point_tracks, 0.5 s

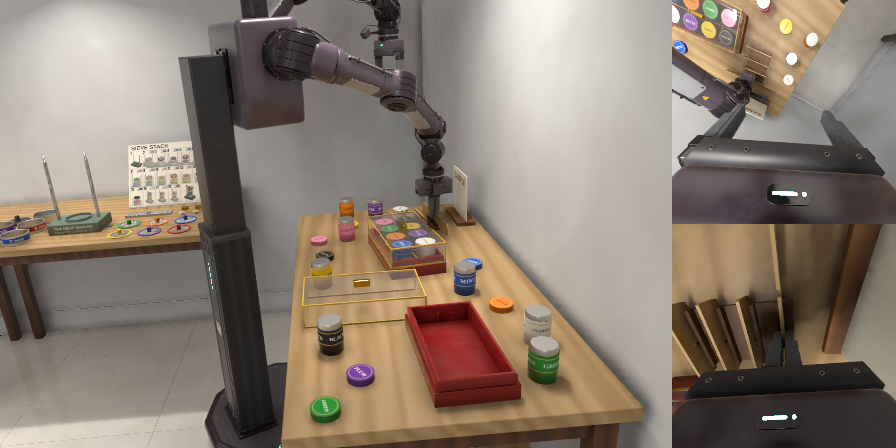R 322 -32 1755, 7 94 33, 99 -12 12, 4. L 173 -467 1721, 7 94 33, -45 -27 85, 110. Base. Camera 613, -7 -94 -33
0: (432.5, 177.8, 1.716)
1: (429.4, 213.6, 1.754)
2: (436.4, 212.8, 1.756)
10: (387.2, 39.0, 1.681)
11: (378.2, 77.5, 1.776)
12: (399.7, 79.0, 1.665)
base: (0.000, 0.000, 0.000)

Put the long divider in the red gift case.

0: (432.3, 167.0, 1.700)
1: (429.8, 203.3, 1.738)
2: (435.7, 202.6, 1.741)
10: (387.5, 49.9, 1.681)
11: (383.4, 88.0, 1.761)
12: (394.5, 89.9, 1.680)
